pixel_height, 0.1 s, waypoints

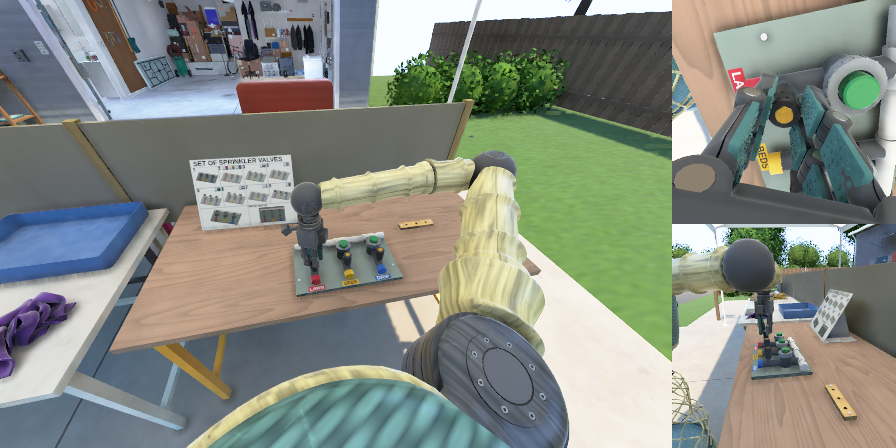R -74 559 477, 0 100 0, 28 0 96, 24. Base. Head -41 41. Camera 662, 0 65 76, 100 0 0

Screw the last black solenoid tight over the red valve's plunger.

R312257102500529500494 B499500501 E501500
